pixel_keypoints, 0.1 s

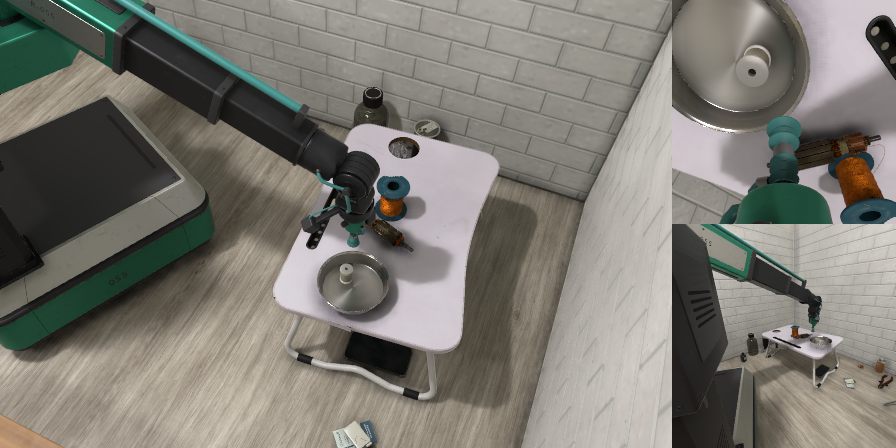R 34 37 1207, -1 62 78, -63 -61 48, 40. Camera 1311, 0 -62 -78

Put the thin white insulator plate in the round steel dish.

R529432518535506517517478517
